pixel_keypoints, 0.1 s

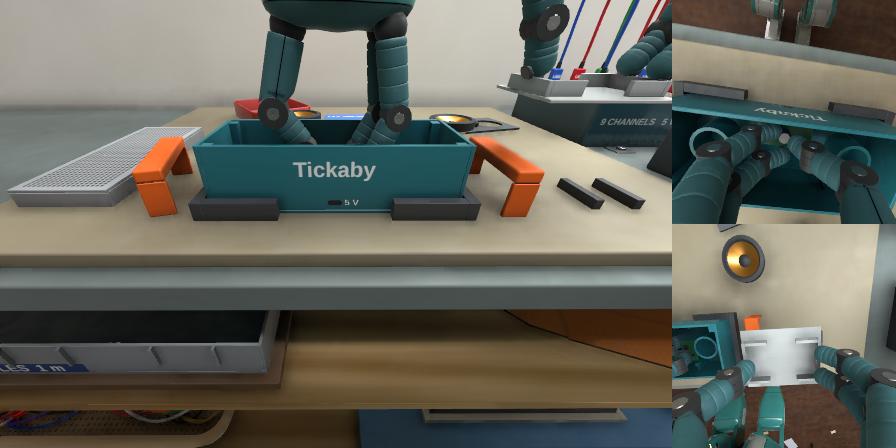R 168 -111 176, 0 83 55, 100 0 0, 54, tips 0 -35 145, 12 36 146, -12 36 147. L -1 -46 214, -2 85 53, -99 3 -10, 0, tips 0 12 146, 12 -10 147, -12 -1 145. Base. Head 0 33. Camera 117, 0 -83 -55

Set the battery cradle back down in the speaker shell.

R890045500714240500806241500t500516496i500490498m500487498 L502117501482411500514409502t500501500i500499500m500499500 B500500500
